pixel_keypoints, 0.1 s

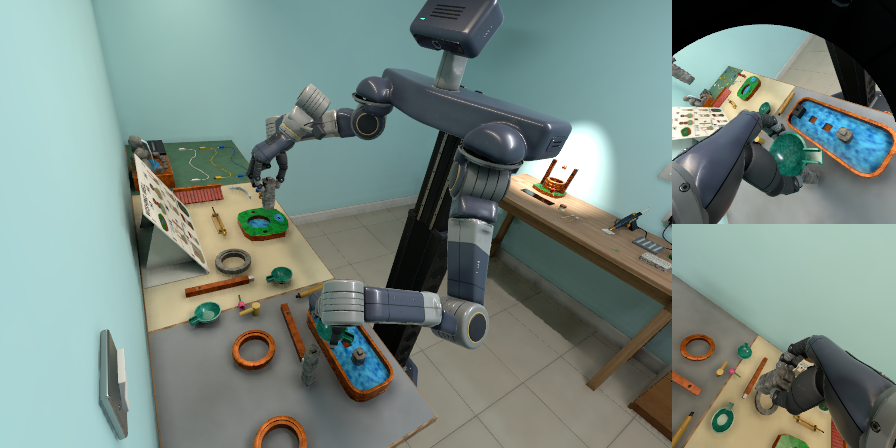R -178 -103 849, -15 82 55, -86 17 -48, 28, tips 16 24 124, 24 67 125, 6 67 126, -10 42 57, -22 41 52. L -11 234 723, -13 82 55, 9 56 -82, 60, tips 16 -8 124, 24 -84 126, 6 -83 126, -10 -41 58, -22 -42 52. Base. Camera 789, 14 -83 -55

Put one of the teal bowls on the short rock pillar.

R433375500438439496426441504t501506499i500496499m500497499r500499500l501499501 L513593518504667526506631509t500493500i500505500m500504500r500500501l501501501 B500500500
